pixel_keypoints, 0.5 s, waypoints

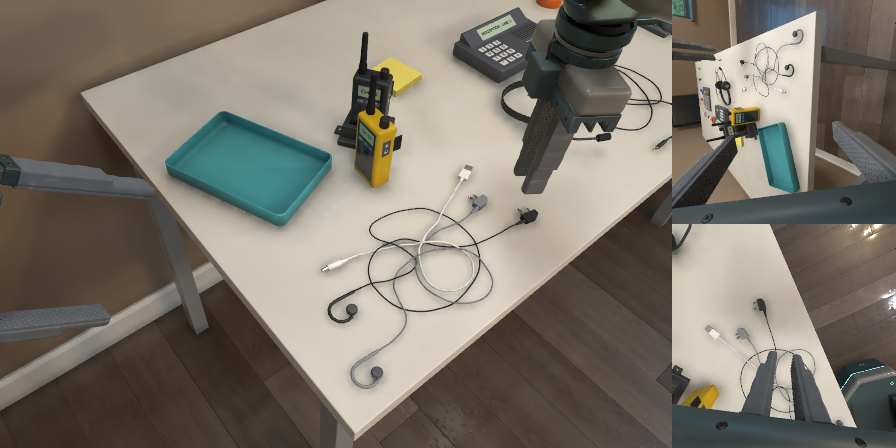R 233 -59 650, -4 65 76, 9 76 -65, 20. L -210 29 516, 60 4 80, -40 88 26, 128. Camera 605, 3 -64 -77

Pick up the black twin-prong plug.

R720358659682445635700473644 L262666581376676570382495514
